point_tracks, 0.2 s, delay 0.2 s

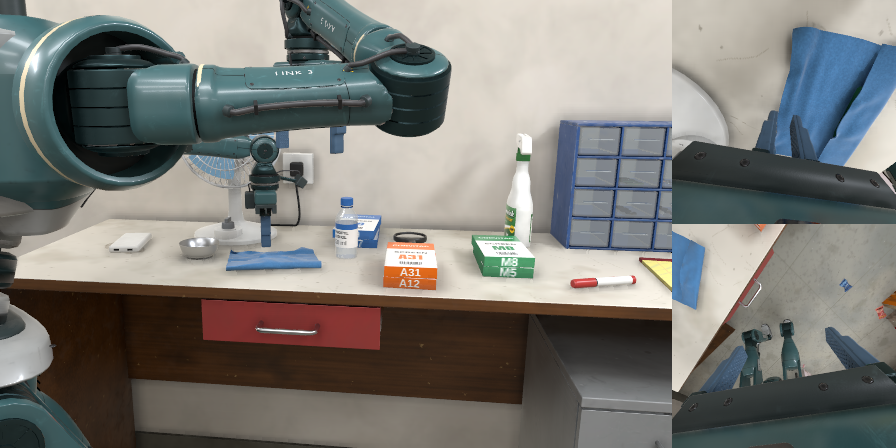R -42 -125 900, 0 98 22, 72 15 -67, 110. L -161 37 1342, -1 97 23, 15 22 -96, 19. Base. Camera 469, 1 -98 -22
0: (307.0, 61.1, 0.874)
1: (279.5, 139.5, 0.944)
2: (338.2, 144.6, 0.856)
10: (263.9, 187.6, 1.315)
11: (265.2, 241.4, 1.324)
12: (264.6, 237.2, 1.361)
base: (0.000, 0.000, 0.000)

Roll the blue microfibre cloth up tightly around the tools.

0: (307.1, 61.2, 0.874)
1: (279.7, 139.6, 0.944)
2: (338.3, 144.7, 0.856)
10: (264.2, 195.7, 1.324)
11: (265.7, 249.2, 1.331)
12: (265.0, 244.9, 1.368)
